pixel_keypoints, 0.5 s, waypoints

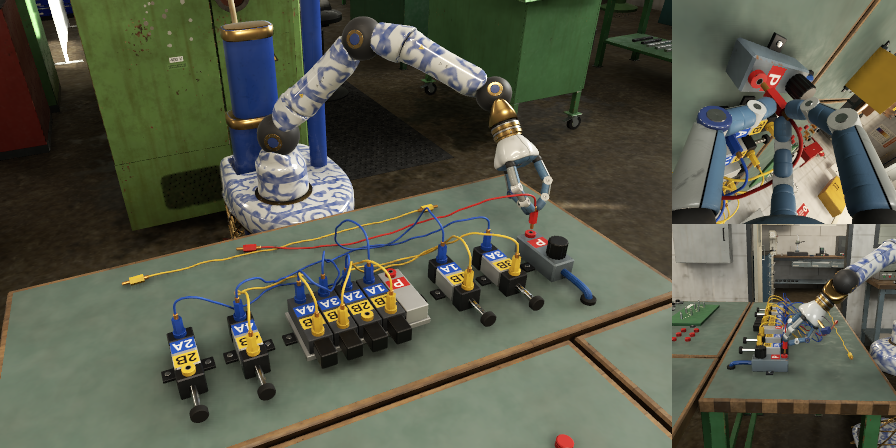R 404 -38 1147, 27 95 -16, 26 -23 -94, 9, tips 0 -17 147, 10 5 145, -10 4 145. Base. Camera 701, -3 -85 -53

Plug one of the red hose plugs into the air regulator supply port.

R675399502691481498696477506i491499496m509499496 B500500500
